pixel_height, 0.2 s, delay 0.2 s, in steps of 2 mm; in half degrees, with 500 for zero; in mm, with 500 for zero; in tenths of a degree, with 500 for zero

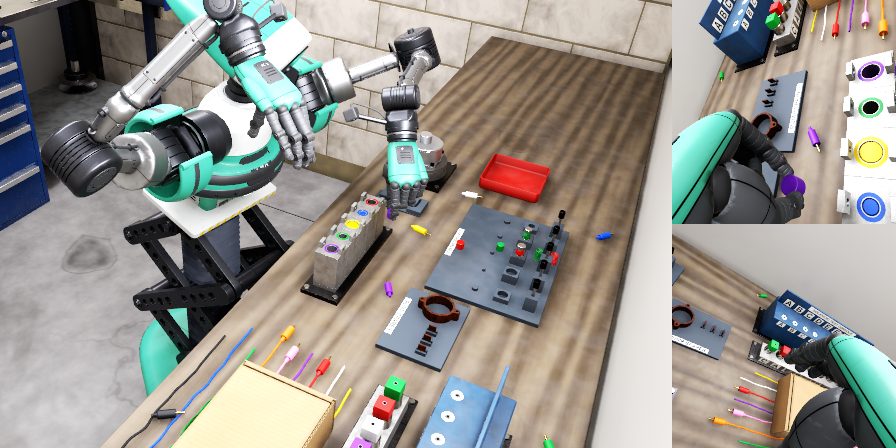R -53 505 933, 0 100 0, 78 0 -62, 96, tips 15 -12 123, 21 106 124, 4 106 125, -13 107 122, -28 104 102. L 165 737 1113, 0 100 1, -14 -1 99, 6, tips 15 -31 124, 15 -60 126, 7 -45 63, -10 -43 56, -22 -42 51. Base. Camera 1744, 4 57 82, 100 -7 0

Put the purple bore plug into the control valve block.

R279143619t500500500 L359217511499531500494t502485495i502515495r500500500l500500500 B500500500
